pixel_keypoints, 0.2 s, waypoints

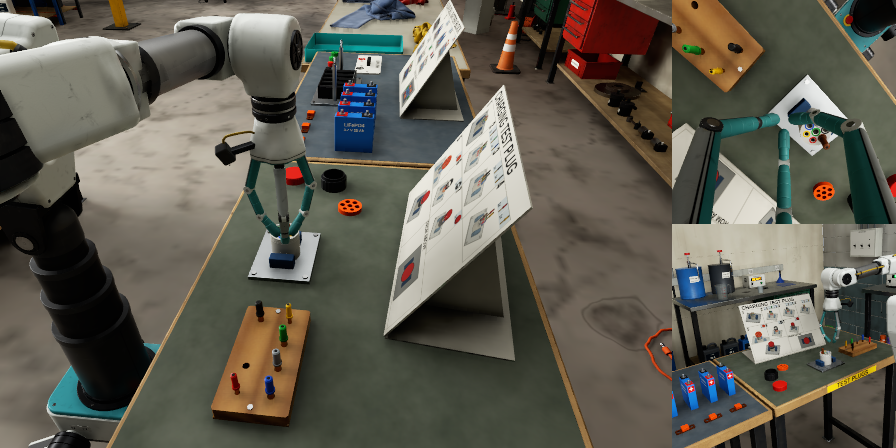R -84 14 732, 0 81 59, -15 -59 80, 14, tips 0 -13 199, 12 7 199, -12 7 199. Base. Camera 545, 0 -81 -59

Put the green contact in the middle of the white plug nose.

R442487366449602374447574385t500499501i500500500m500500500 B499499500
